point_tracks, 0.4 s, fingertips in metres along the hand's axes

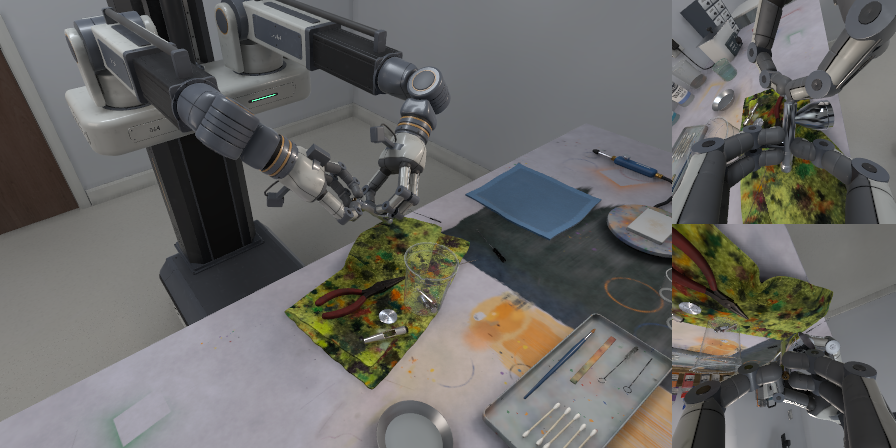R 36 -32 703, 74 39 55, -15 -70 70, 3, tips 0 -11 129, 12 6 130, -12 12 131. L 73 -13 724, -38 91 -16, -56 -9 82, 5, tips 0 15 130, 12 -7 131, -12 -7 131. Camera 543, -3 -78 -62
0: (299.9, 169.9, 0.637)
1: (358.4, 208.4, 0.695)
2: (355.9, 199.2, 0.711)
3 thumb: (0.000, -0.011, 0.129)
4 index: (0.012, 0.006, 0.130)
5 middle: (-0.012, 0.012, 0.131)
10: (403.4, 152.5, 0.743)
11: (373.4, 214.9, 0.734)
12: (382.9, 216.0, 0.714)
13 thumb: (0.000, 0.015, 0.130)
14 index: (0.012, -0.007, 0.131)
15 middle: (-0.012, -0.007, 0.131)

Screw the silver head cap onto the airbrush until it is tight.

0: (299.7, 168.6, 0.639)
1: (355.7, 207.9, 0.701)
2: (357.7, 197.2, 0.709)
3 thumb: (0.000, -0.008, 0.128)
4 index: (0.012, 0.005, 0.130)
5 middle: (-0.012, 0.007, 0.129)
10: (403.5, 152.2, 0.743)
11: (374.3, 214.6, 0.732)
12: (382.0, 215.5, 0.716)
13 thumb: (0.000, -0.003, 0.119)
14 index: (0.012, 0.010, 0.117)
15 middle: (-0.012, 0.009, 0.120)
